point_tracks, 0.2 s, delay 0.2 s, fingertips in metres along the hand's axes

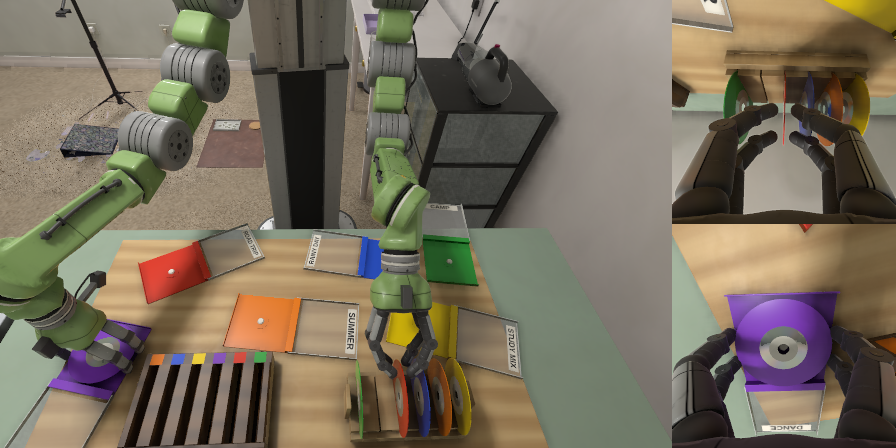R -426 232 633, -3 66 75, 98 16 -10, 103, tips 19 -60 147, 18 59 147, -18 59 147, -18 -60 147. L 101 222 553, 0 100 6, 100 -1 5, 13, tips 18 15 146, 18 -14 146, -18 -15 146, -18 14 146. Base. Camera 662, 4 -67 -75
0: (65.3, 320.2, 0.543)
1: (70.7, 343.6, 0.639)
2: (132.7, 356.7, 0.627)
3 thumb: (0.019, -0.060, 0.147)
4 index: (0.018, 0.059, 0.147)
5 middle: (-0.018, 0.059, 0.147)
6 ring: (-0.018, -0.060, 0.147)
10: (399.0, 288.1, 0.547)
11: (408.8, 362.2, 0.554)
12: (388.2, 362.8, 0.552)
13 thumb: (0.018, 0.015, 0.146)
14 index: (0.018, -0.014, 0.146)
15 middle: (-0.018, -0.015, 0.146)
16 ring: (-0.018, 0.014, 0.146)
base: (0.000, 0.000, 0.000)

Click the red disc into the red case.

0: (66.1, 319.9, 0.544)
1: (75.0, 344.2, 0.639)
2: (129.4, 355.7, 0.629)
3 thumb: (0.018, -0.058, 0.148)
4 index: (0.018, 0.054, 0.148)
5 middle: (-0.018, 0.055, 0.148)
6 ring: (-0.018, -0.054, 0.149)
10: (398.9, 289.7, 0.546)
11: (408.6, 363.9, 0.554)
12: (388.1, 364.4, 0.552)
15 middle: (-0.018, -0.015, 0.147)
